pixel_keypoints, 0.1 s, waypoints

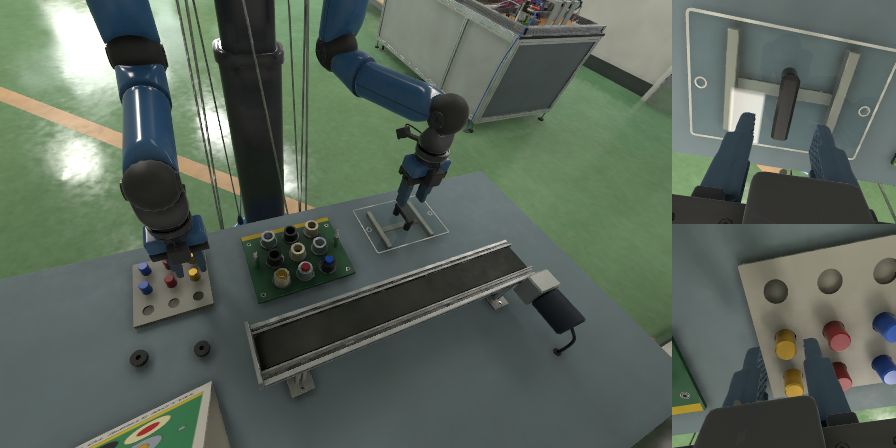R -295 86 616, -12 64 76, -91 23 -33, 32. L 184 -64 741, -11 63 77, -92 23 -33, 46. Base. Camera 614, 12 -64 -76

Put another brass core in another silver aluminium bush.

R339512513370559511342570511 L591401501562464500585456500 B500500500
